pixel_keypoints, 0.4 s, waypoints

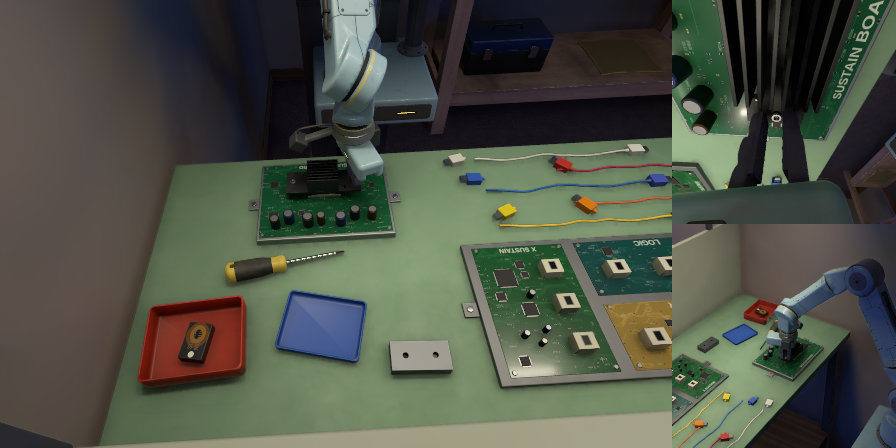R 30 -96 726, 2 61 80, -36 -74 57, 16. Camera 570, -3 -61 -79

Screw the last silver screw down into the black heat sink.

R515342497518427504512417491
